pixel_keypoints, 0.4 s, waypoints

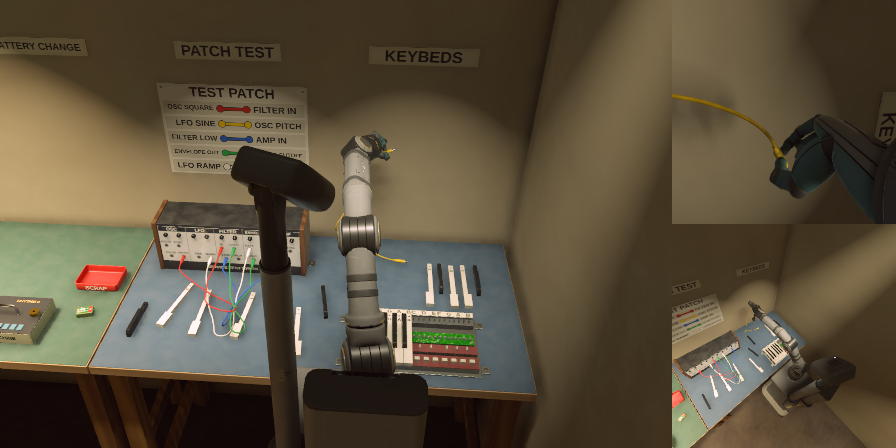R 146 -202 1759, 64 33 70, -15 -83 53, 0, tips 14 30 90, 16 48 93, 6 38 52. Base. Camera 1244, 0 -81 -58

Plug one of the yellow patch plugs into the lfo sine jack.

R537334450565362454564357452t503514492i503485489m500500500 B500500500
